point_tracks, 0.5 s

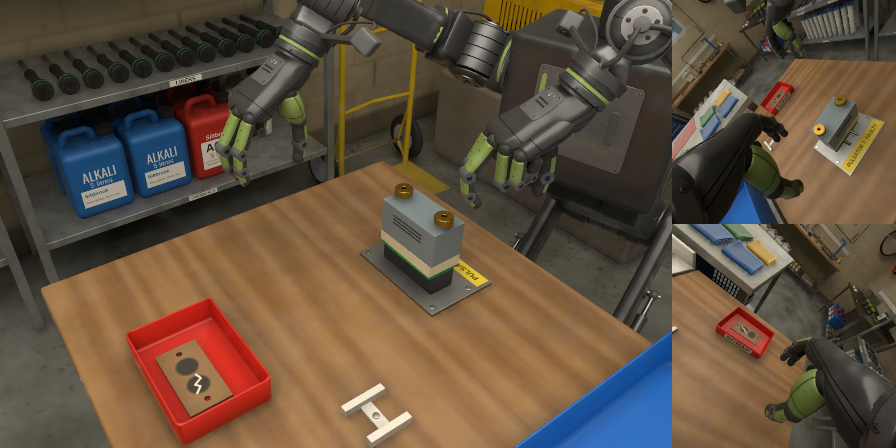R -86 -79 798, 0 81 59, -82 34 -47, 70, tips 15 4 124, 24 90 125, 6 90 125, -10 40 66, -22 39 60. L 206 -41 740, -1 80 60, 98 -11 16, 70, tips 15 -4 124, 24 -89 125, 6 -89 125, -10 -40 66, -22 -39 59. Base. Camera 1416, 0 -80 -60
0: (263.1, 74.9, 0.727)
1: (298.2, 152.5, 0.819)
2: (238.3, 172.6, 0.777)
3: (0.015, 0.004, 0.124)
4: (0.024, 0.090, 0.125)
5: (0.006, 0.090, 0.125)
6: (-0.010, 0.040, 0.066)
7: (-0.022, 0.039, 0.060)
10: (524.3, 98.3, 0.668)
11: (539.7, 185.7, 0.748)
12: (470.2, 193.4, 0.733)
13: (0.015, -0.004, 0.124)
14: (0.024, -0.089, 0.125)
15: (0.006, -0.089, 0.125)
16: (-0.010, -0.040, 0.066)
17: (-0.022, -0.039, 0.059)
base: (0.000, 0.000, 0.000)

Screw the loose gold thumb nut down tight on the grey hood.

0: (263.1, 74.6, 0.727)
1: (298.2, 152.3, 0.819)
2: (238.2, 172.4, 0.777)
4: (0.024, 0.089, 0.125)
5: (0.007, 0.090, 0.125)
6: (-0.010, 0.040, 0.065)
7: (-0.021, 0.039, 0.059)
10: (611.0, 124.9, 0.619)
11: (609.1, 208.0, 0.710)
12: (553.5, 231.9, 0.674)
16: (-0.010, -0.040, 0.065)
